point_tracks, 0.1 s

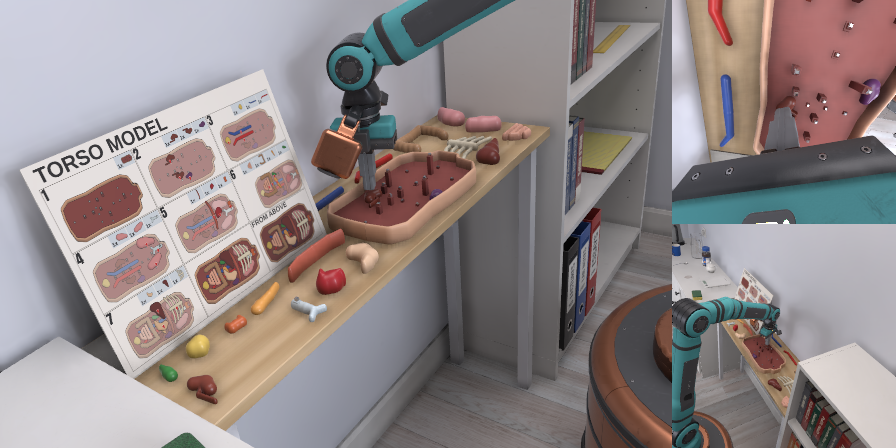R 62 -77 1181, 13 87 47, 97 0 -25, 0. Camera 1292, -13 -87 -47
0: (361.2, 119.5, 1.125)
1: (363.0, 181.2, 1.184)
2: (373.6, 181.0, 1.179)

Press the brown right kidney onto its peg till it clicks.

0: (361.9, 122.2, 1.127)
1: (363.6, 183.7, 1.186)
2: (374.4, 183.5, 1.181)
